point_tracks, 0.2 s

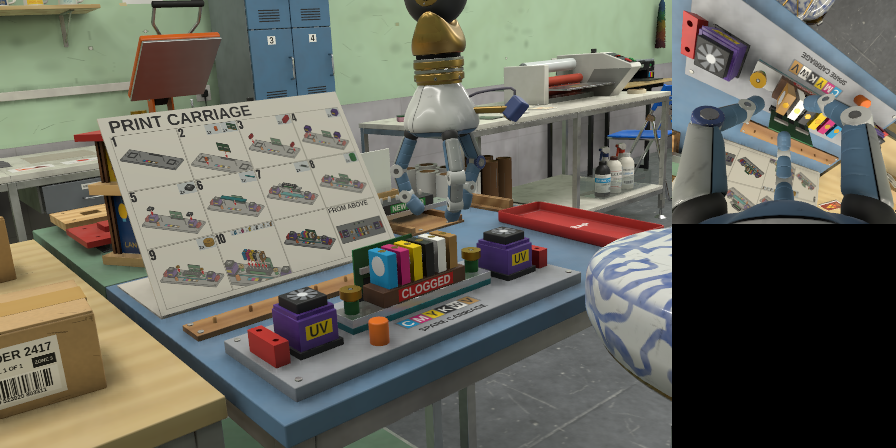R 136 -25 818, 8 97 24, -81 21 -55, 52, tips 0 -34 147, 29 17 147, -29 17 147. Base. Camera 304, -8 -97 -24
0: (439.3, 106.3, 0.789)
1: (463.2, 197.6, 0.838)
2: (422.4, 208.4, 0.799)
3: (0.000, -0.034, 0.147)
4: (0.029, 0.017, 0.147)
5: (-0.029, 0.017, 0.147)
base: (0.000, 0.000, 0.000)

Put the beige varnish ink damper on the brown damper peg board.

0: (441.3, 124.7, 0.798)
1: (464.7, 214.0, 0.847)
2: (424.4, 225.5, 0.807)
4: (0.030, 0.017, 0.147)
